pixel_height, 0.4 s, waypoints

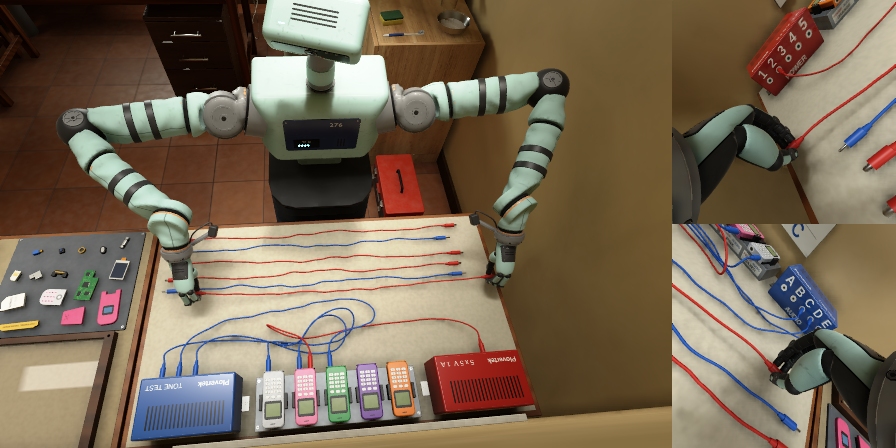R -307 843 302, 0 100 0, 8 0 -100, 6, tips 13 32 103, 19 50 104, 5 49 104. L 427 844 357, 0 100 0, -7 0 100, 6, tips 13 -31 103, 19 -50 105, 6 -50 104. Base. Camera 892, 3 86 51, 100 -4 0

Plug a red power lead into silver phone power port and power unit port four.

R203293078500474500494t500510496i500493498m500494497 L488277078500526500494t501489496i499506498m500505498 B500500500
